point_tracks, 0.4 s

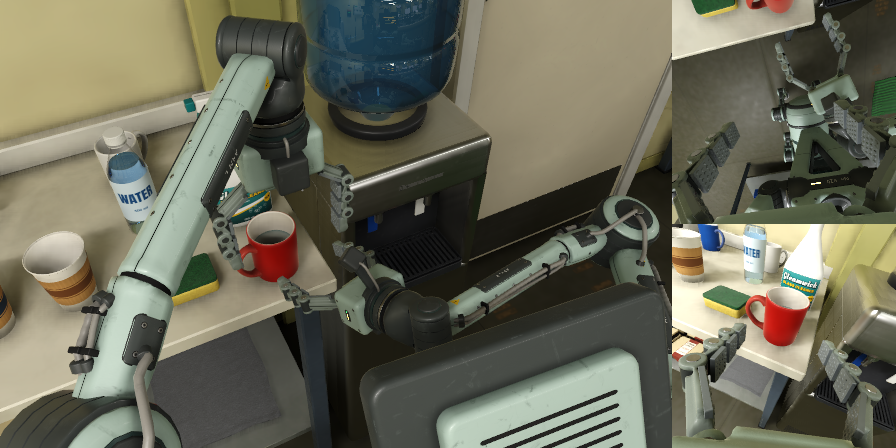R -34 65 852, -60 -25 76, 76 -48 44, 94. L -54 23 654, 3 71 71, 90 -32 28, 116. Camera 1587, -3 -71 -71
0: (363.2, 293.1, 0.760)
1: (282.0, 286.0, 0.827)
2: (341.0, 247.3, 0.877)
10: (277.0, 161.5, 0.569)
11: (341.1, 223.9, 0.673)
12: (232.0, 263.3, 0.635)

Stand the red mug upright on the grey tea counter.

0: (366.5, 294.9, 0.755)
1: (284.7, 287.6, 0.822)
2: (344.0, 248.6, 0.872)
10: (277.2, 161.4, 0.569)
11: (341.1, 223.9, 0.673)
12: (232.0, 263.2, 0.635)
